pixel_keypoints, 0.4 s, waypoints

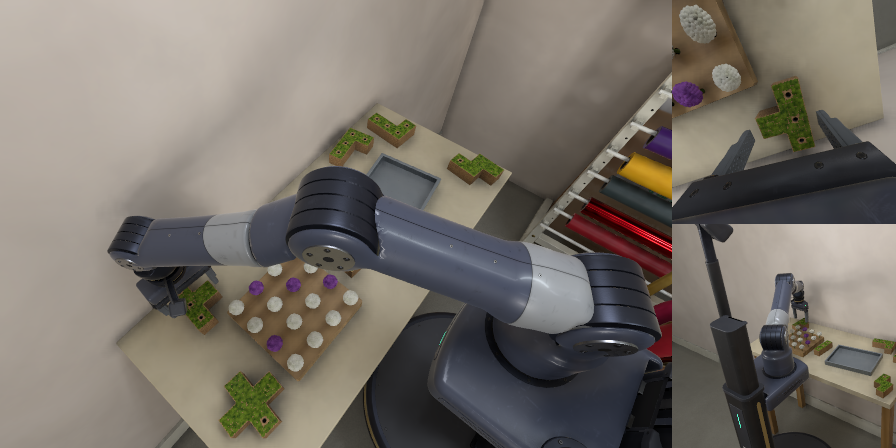R -297 147 733, 1 52 85, -69 62 -37, 91. Base. Camera 770, -1 -52 -86

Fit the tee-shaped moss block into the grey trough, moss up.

R341576545384583538341636540 B500500500
